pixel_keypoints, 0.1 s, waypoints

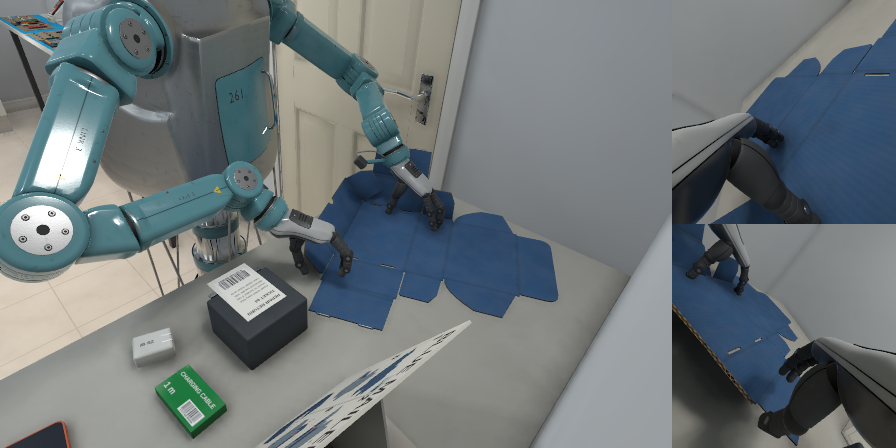R -24 82 769, 18 82 55, 97 -7 -21, 57, tips 15 11 124, 21 83 125, 4 83 125. L 179 -15 965, 0 82 57, -84 -31 45, 96, tips 15 13 123, 21 -106 124, 4 -106 125. Base. Camera 555, 3 -82 -58

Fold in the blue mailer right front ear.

R484477547472553544513551548t500500500i500500500m500500500 L580429509552484507594506512t503492503i500500501m502497501 B500499500
